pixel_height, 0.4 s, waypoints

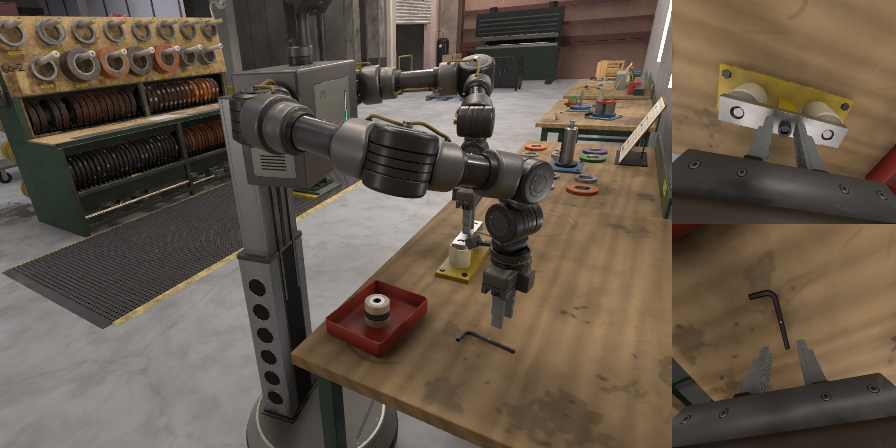R 296 516 684, 0 100 0, 70 0 71, 34. L 333 488 1049, 0 100 0, -51 0 -86, 27. Base. Camera 592, -3 40 92, 100 7 0

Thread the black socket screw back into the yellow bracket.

R501315076 L467226105500392500500
